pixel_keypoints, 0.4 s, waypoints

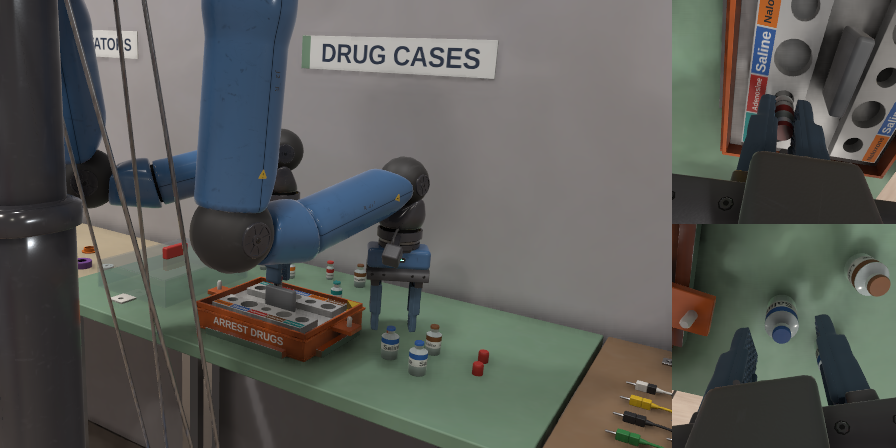R 90 153 1035, -5 97 23, 100 6 -1, 48. L -104 90 1179, -5 97 24, -52 18 -83, 15. Base. Camera 449, 5 -97 -23

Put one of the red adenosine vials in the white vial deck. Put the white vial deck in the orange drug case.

R559563508533668508574671508 L442490504436589506445583502 B500500500
